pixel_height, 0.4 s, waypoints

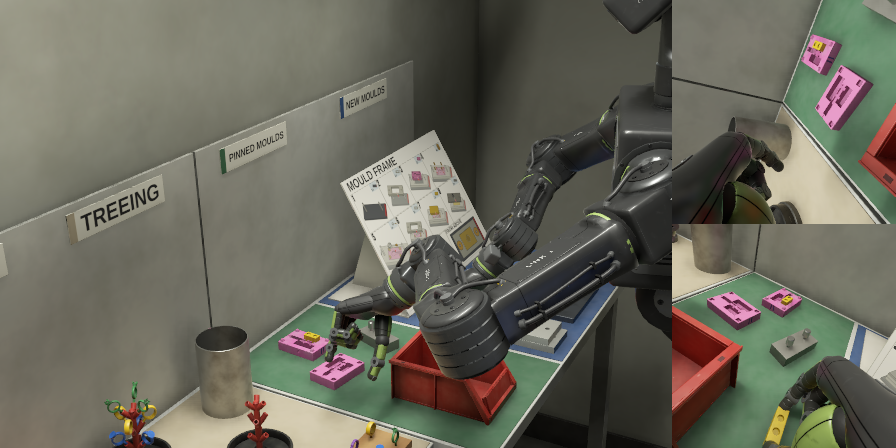R 176 822 1480, -12 94 -32, -93 1 37, 19, tips 15 23 124, 14 69 125, 7 43 65, -9 40 58, -21 40 52. L -4 744 1270, -33 87 -38, 76 1 -64, 50, tips 15 -2 125, 15 -91 125, 7 -44 74, -10 -40 66, -22 -39 59. Base. Camera 847, -1 37 93, 100 4 0

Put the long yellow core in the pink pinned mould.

R435321060503503500485t502525493i504476492m500501498r499501499l500501499 Lt500501500i500500500m500500500r500500500l500500500 B500500500
